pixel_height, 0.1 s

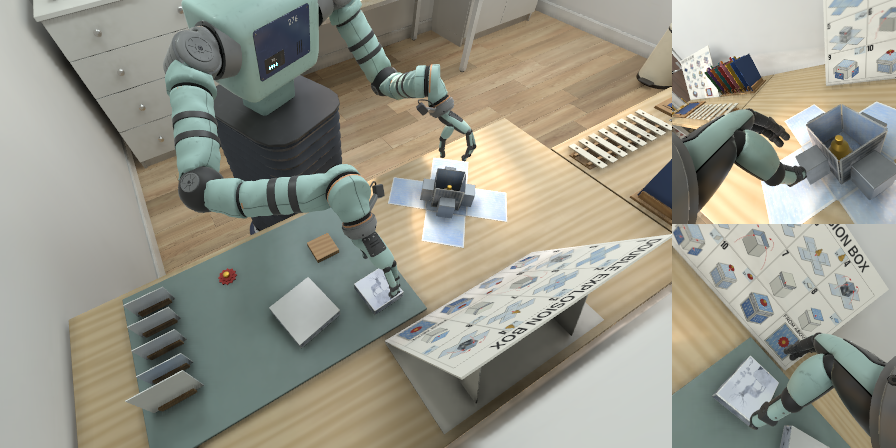R 49 639 346, 0 100 1, 54 1 -84, 81, tips 13 -11 103, 18 89 104, 3 90 105. L 273 654 700, -9 91 -40, -96 3 28, 41, tips 13 -13 104, 18 -67 105, 3 -66 105. Base. Camera 740, -5 80 60, 100 7 0

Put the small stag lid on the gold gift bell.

R378275088499500500500t500500500i500500500m500500500 L453154086500500500501t500500500i500501500m500500500
